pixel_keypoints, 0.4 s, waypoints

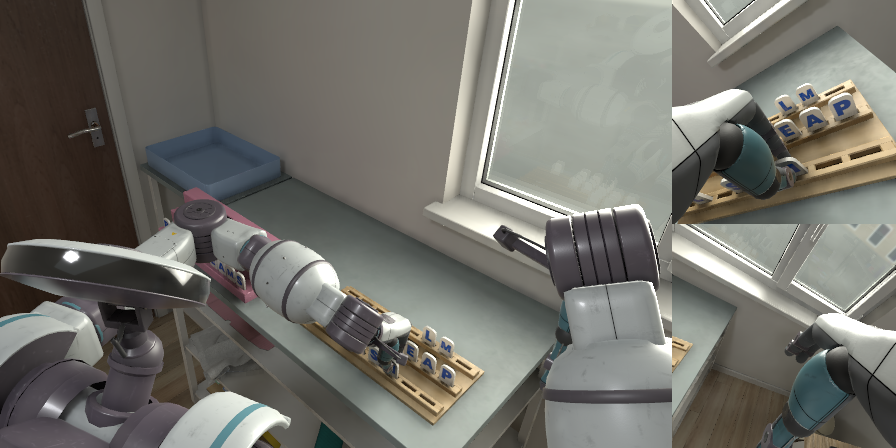R 323 169 660, -1 84 54, 81 -31 50, 119, tips 21 -14 152, 30 130 154, 6 130 155. L 123 306 1127, 4 80 60, -54 52 -66, 0, tips 21 -44 153, 24 -71 155, 9 -55 92. Camera 1738, 1 -85 -53

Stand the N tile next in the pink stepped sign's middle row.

R773585501t500500500i500500500m500500500 L556646497t501496499i501507498m500500500
